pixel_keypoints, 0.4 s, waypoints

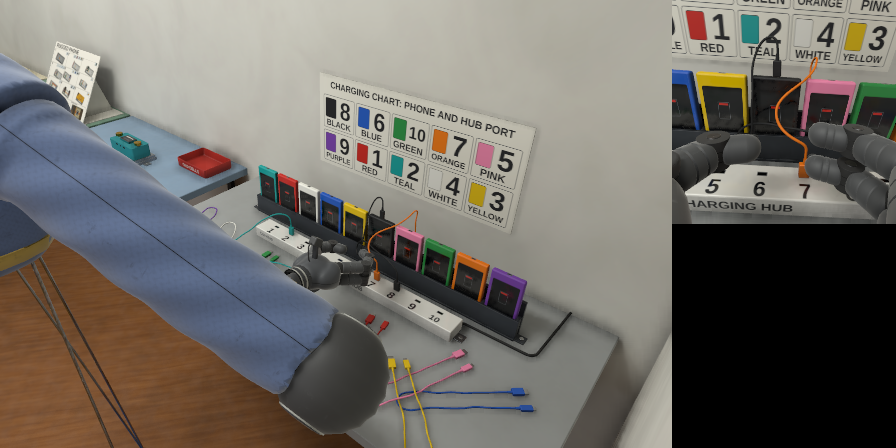R 44 69 1159, 65 -25 72, 75 36 -55, 38, tips 0 -31 158, 15 30 160, -15 29 160. Base. Camera 1661, 1 -84 -54

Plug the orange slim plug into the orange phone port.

R495577506519553506534564513t500507499i500494499m500495500 B500500500
